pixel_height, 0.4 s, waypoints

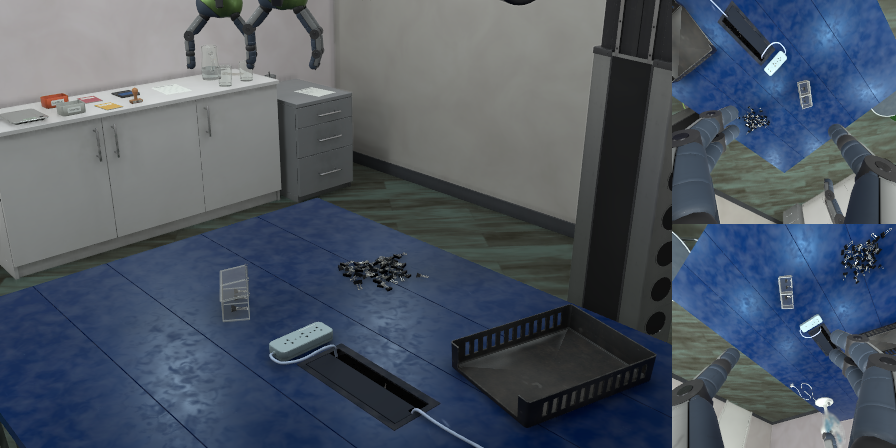R -235 295 1553, -2 98 -21, 99 5 13, 100, tips 0 -59 146, 12 58 147, -12 58 147. L -99 261 1395, -4 100 0, -99 -4 17, 99, tips 0 59 146, 12 -58 147, -12 -58 147. Camera 817, -1 39 92, 100 2 0

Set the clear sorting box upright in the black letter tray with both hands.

R224111418500500500501t500500499i500500500m500500500 L284113453500500500501t500501500i500500500m500500500
